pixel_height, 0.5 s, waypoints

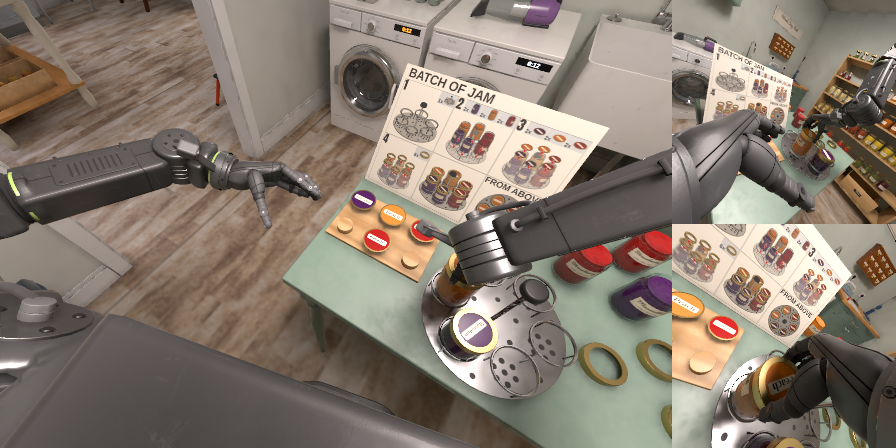R 233 458 229, 0 100 -3, 74 2 67, 65, tips 12 0 105, 17 77 105, 3 79 106, -11 75 102, -24 73 92. L -71 369 292, 62 34 -71, -76 1 -65, 81, tips 13 11 103, 18 -85 105, 3 -89 106, -11 -90 103, -23 -85 87. Base. Camera 600, 0 82 57, 100 0 0

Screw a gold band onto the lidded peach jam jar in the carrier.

R463268125500500500485t500546491i499475498m501486498r501492500l500500500 L292205232t500500500i500496499m500500500r500500500l499497498 B500500500
